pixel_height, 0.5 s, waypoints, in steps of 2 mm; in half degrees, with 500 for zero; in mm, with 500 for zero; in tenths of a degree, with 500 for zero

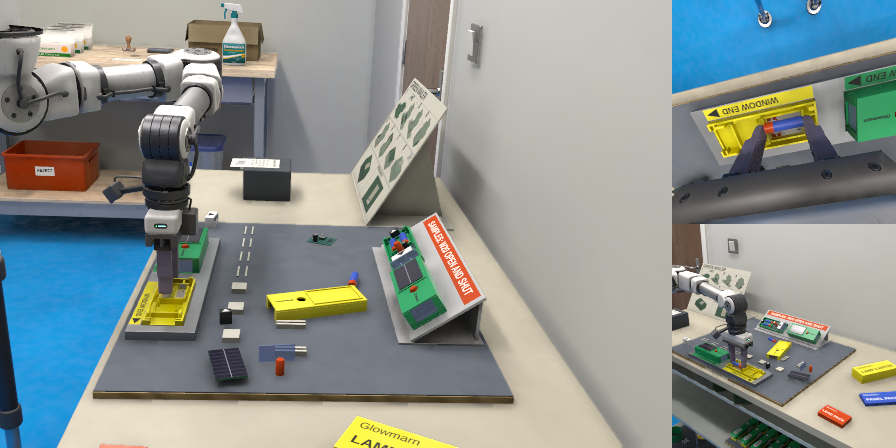R -238 471 1038, -1 100 0, -5 0 100, 49. Base. Camera 1346, 2 33 94, 100 -5 0

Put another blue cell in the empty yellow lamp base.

R168282433500500500495 B500501500
